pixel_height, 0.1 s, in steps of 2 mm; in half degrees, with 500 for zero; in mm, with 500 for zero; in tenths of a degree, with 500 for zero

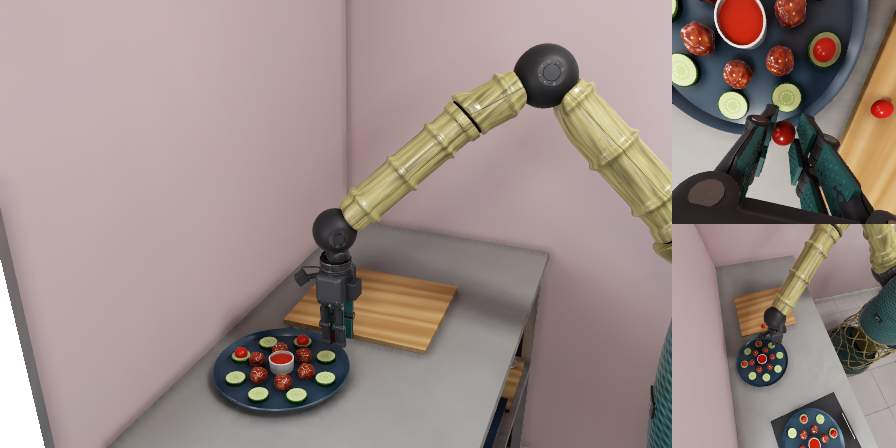R -5 779 1200, 1 100 0, 43 -1 90, 24. Base. Camera 1659, 0 41 91, 100 1 0

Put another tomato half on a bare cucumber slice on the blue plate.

R330344437499500500498 B500500500
